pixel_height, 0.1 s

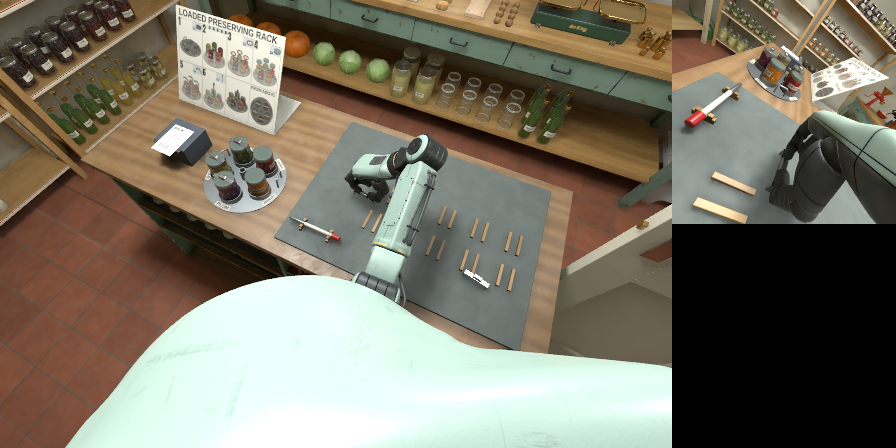R 83 750 531, -1 100 1, -82 -2 57, 8, tips 23 37 128, 24 75 130, 8 52 77, -13 51 69. Head -17 60. Camera 796, 0 87 50, 100 0 0

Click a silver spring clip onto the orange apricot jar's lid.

R346189055500498500492t501510496i502490495m500502500r500501498
